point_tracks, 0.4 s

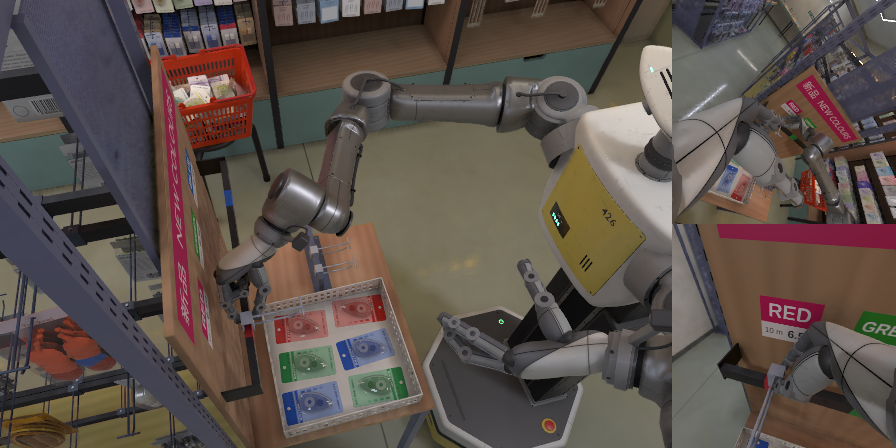R -159 161 892, 6 91 41, -98 14 -16, 6, tips 16 35 134, 17 66 136, 7 48 68, -11 46 60. L 193 91 642, -44 -62 65, 79 -61 -4, 104, tips 9 10 133, 25 -112 135, 6 -113 135, -11 -113 131. Camera 1252, 0 -57 -82
0: (235.6, 253.8, 0.843)
1: (252.6, 312.3, 0.894)
2: (237.9, 314.8, 0.890)
3: (0.016, 0.035, 0.134)
4: (0.017, 0.066, 0.136)
5: (0.007, 0.048, 0.068)
6: (-0.011, 0.046, 0.060)
10: (555.0, 369.9, 0.563)
11: (525.5, 264.7, 0.639)
12: (447.7, 323.4, 0.644)
13: (0.009, 0.010, 0.133)
14: (0.025, -0.112, 0.135)
15: (0.006, -0.113, 0.135)
16: (-0.011, -0.113, 0.131)

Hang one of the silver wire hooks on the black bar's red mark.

0: (236.0, 262.0, 0.863)
1: (251.0, 319.1, 0.914)
2: (240.0, 321.0, 0.911)
3: (0.018, 0.055, 0.127)
4: (0.021, 0.044, 0.128)
5: (0.007, 0.048, 0.067)
10: (555.3, 370.3, 0.563)
11: (525.7, 265.0, 0.639)
12: (447.9, 323.7, 0.644)
